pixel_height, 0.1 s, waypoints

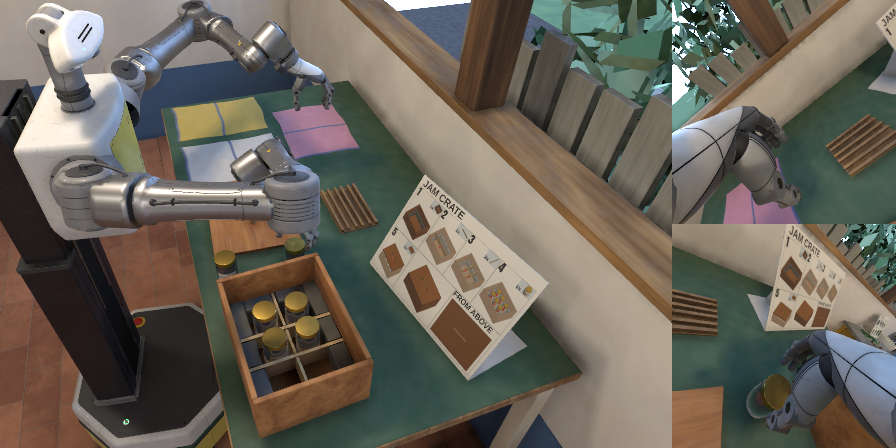R -88 939 955, 0 100 0, 93 0 -36, 74, tips 11 6 134, 25 96 136, 6 96 136, -11 97 131. L -54 752 1326, 0 100 0, -96 0 -28, 69, tips 12 -8 134, 25 -94 136, 6 -94 135, -11 -94 131. Base. Camera 1046, 2 68 73, 100 -2 0

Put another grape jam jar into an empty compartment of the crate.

R295241087500500500499t500500500i500500500m500500500r500500500 L311104293500502499499t500501500i500500500m500500500r500500500 B500500500
